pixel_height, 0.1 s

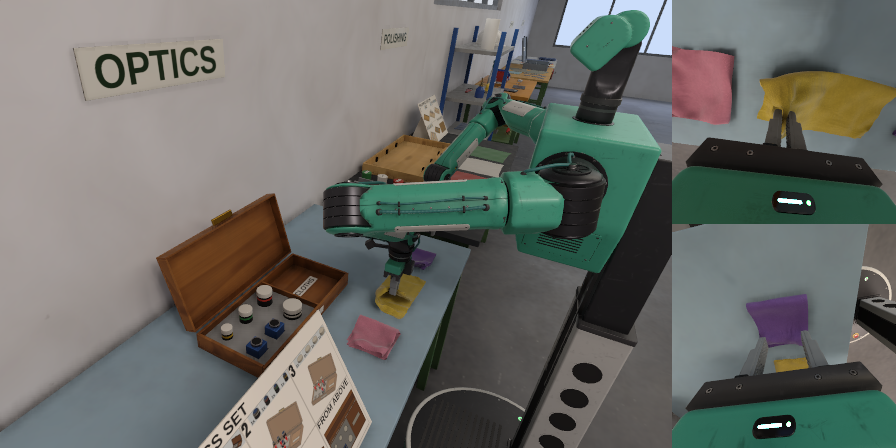R 370 712 1284, -4 100 -6, 89 1 -46, 50. L 224 761 987, 0 100 0, 46 0 89, 8. Base. Camera 829, 3 48 88, 100 -6 0

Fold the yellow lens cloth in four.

R424229118 L395280095500500500497 B500500500
